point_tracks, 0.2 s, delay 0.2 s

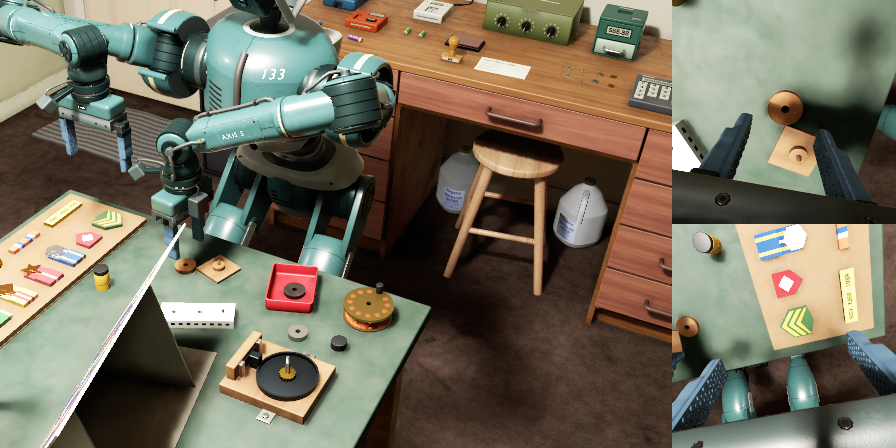R -426 -123 1439, -5 82 57, -90 -29 33, 110. L -270 34 1441, -5 82 57, 51 -47 72, 57. Base. Camera 1707, 5 -82 -57
0: (89.4, 93.9, 1.370)
1: (127.3, 164.2, 1.418)
2: (69.0, 145.5, 1.460)
10: (181.2, 185.4, 1.373)
11: (198.7, 231.8, 1.469)
12: (171.0, 252.6, 1.413)
base: (0.000, 0.000, 0.000)

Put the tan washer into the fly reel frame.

0: (89.4, 93.9, 1.370)
1: (127.3, 164.1, 1.418)
2: (69.1, 145.5, 1.460)
10: (180.8, 191.7, 1.379)
11: (198.1, 237.3, 1.475)
12: (170.3, 258.2, 1.420)
